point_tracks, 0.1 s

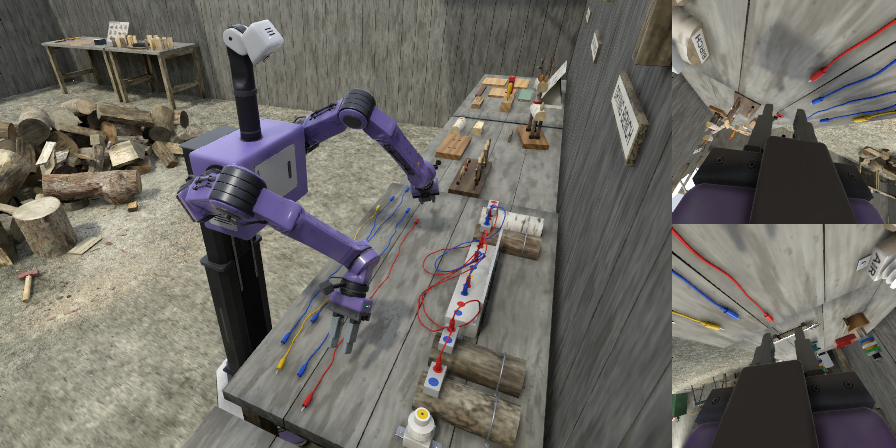R 10 286 972, -24 97 -3, 77 17 -61, 31. L 346 -95 1560, 30 34 89, -95 13 27, 32. Base. Camera 883, -2 -85 -53
0: (351.2, 294.7, 0.975)
1: (330.8, 340.6, 0.987)
2: (347.7, 348.2, 0.956)
10: (423.1, 184.4, 1.453)
11: (419.6, 199.0, 1.567)
12: (433.4, 196.9, 1.554)
base: (0.000, 0.000, 0.000)

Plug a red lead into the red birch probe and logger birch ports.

0: (344.7, 300.4, 0.971)
1: (322.1, 346.9, 0.973)
2: (339.9, 354.5, 0.945)
10: (420.1, 187.3, 1.461)
11: (417.0, 199.2, 1.578)
12: (430.7, 198.5, 1.562)
